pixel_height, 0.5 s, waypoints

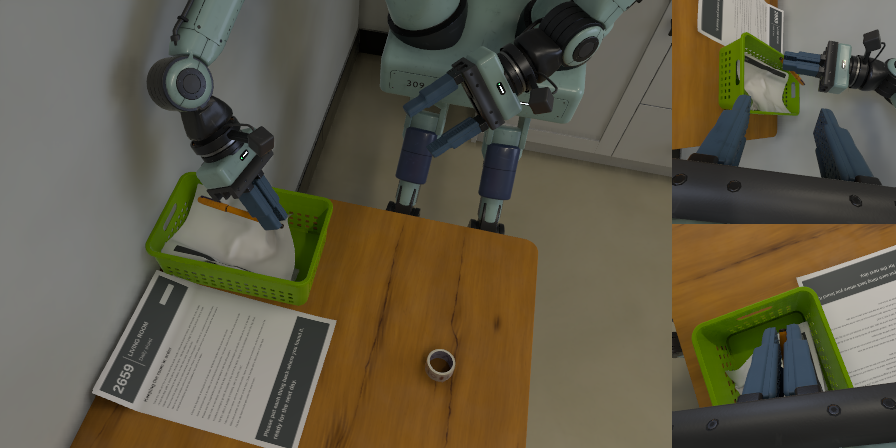R -79 690 531, 47 83 -28, -42 -7 -90, 8. L 132 590 611, -83 44 -35, -54 -79 30, 60. Camera 845, 1 80 60, 100 -2 0

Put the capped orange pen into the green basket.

R270231089496480513492 L425127255
